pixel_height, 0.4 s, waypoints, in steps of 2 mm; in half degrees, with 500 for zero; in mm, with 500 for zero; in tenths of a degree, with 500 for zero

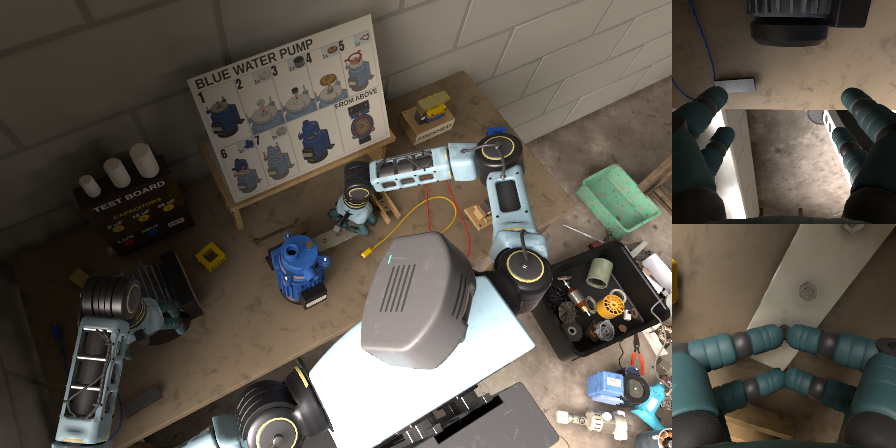R 89 1206 606, 0 100 -1, -86 0 52, 1, tips 19 -8 108, 19 9 108, -19 7 108, -19 -6 107. L -314 987 255, 0 100 0, 88 0 48, 86, tips 19 51 131, 19 -51 131, -19 -51 131, -19 51 132. Base. Camera 2009, 3 89 45, 100 -4 0

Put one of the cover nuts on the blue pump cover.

R345216438501451501499t500502499i500497499m500498498r500502499 L151333511500500500501t501499500i500500500m500499500r500501500
